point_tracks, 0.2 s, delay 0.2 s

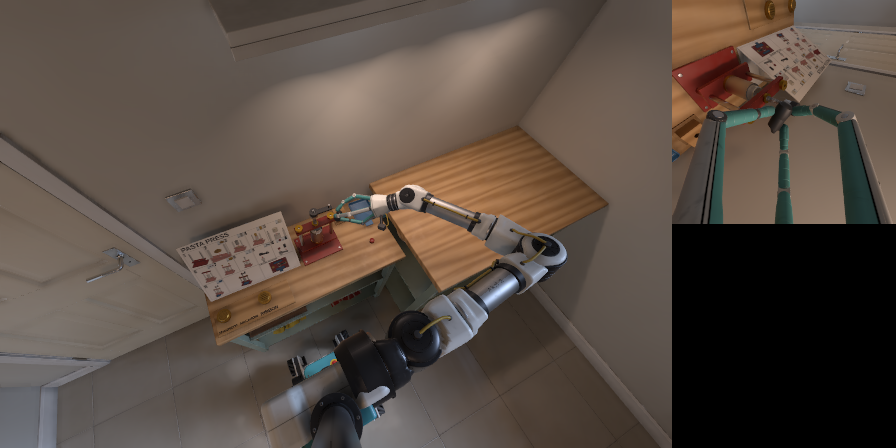R 9 -36 1035, -86 17 47, -45 -70 -56, 27, tips 0 -22 199, 17 10 199, -15 9 198. Camera 1211, 0 -49 -87
0: (366.3, 207.1, 0.978)
1: (340.1, 217.8, 1.048)
2: (334.7, 209.0, 1.022)
3: (0.000, -0.022, 0.199)
4: (0.017, 0.010, 0.199)
5: (-0.015, 0.009, 0.198)

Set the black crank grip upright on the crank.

0: (363.9, 197.3, 0.975)
1: (333.5, 205.5, 1.019)
2: (331.8, 197.4, 1.010)
3: (0.000, -0.012, 0.197)
4: (0.012, 0.002, 0.197)
5: (-0.014, 0.003, 0.197)
